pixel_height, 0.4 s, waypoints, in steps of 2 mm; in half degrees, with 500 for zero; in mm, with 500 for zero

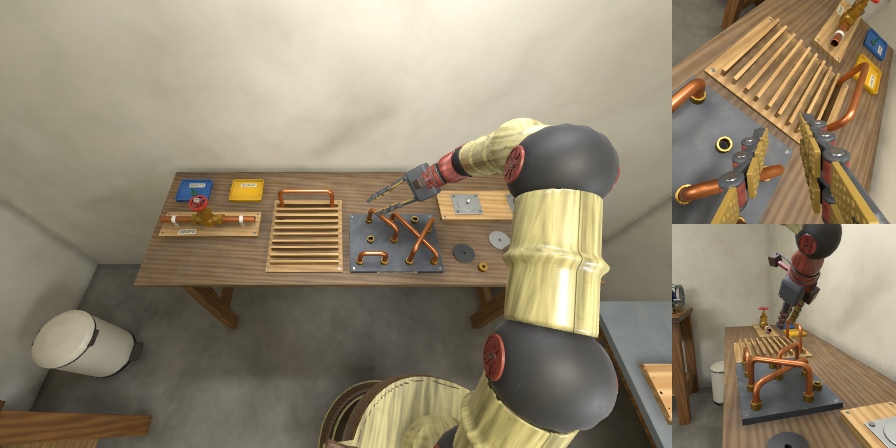R 130 743 553, -74 67 0, -45 -49 74, 32. Camera 1775, 0 84 54, 100 0 0

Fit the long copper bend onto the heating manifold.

R332191517500546502500
